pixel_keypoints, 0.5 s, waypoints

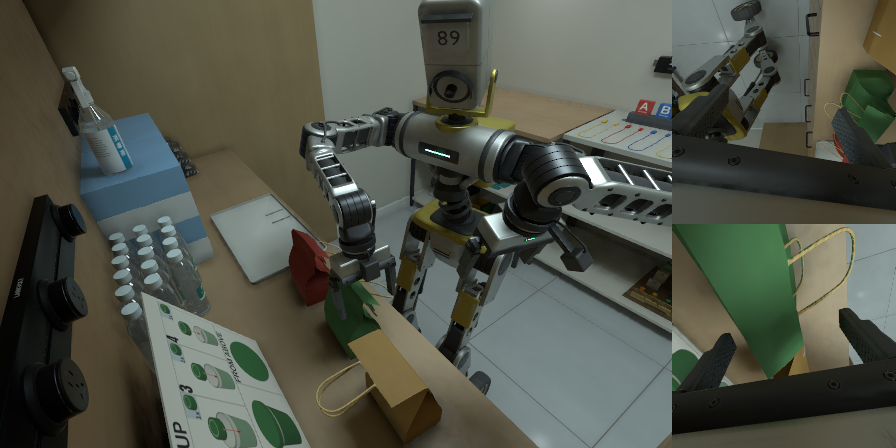R 65 157 710, 17 88 44, 88 -33 33, 110. L 275 67 594, 1 61 80, -97 20 -14, 110. Base. Camera 1574, -9 -81 -57

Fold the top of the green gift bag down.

R518470427498573430555535435 L686493500 B500500500
